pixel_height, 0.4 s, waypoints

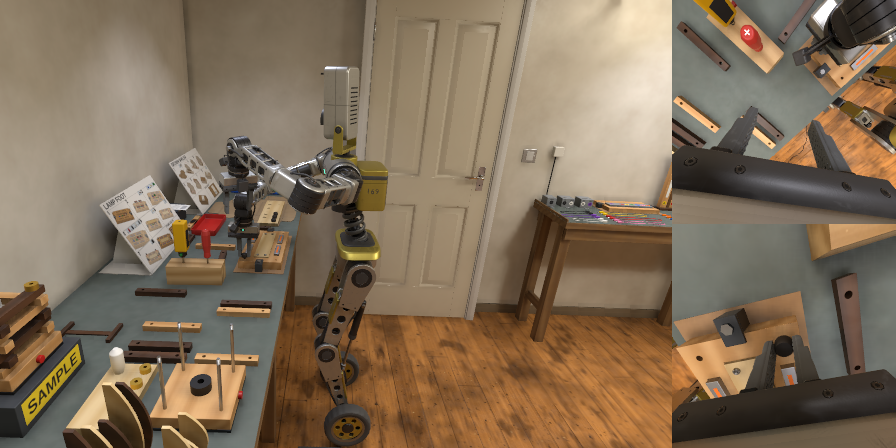R -318 684 1444, 0 100 0, -100 0 -2, 22. L -298 443 1277, -8 99 13, 84 0 54, 64. Base. Camera 742, 2 35 94, 100 -5 0

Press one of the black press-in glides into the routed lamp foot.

R244257040500500500490 B500500500
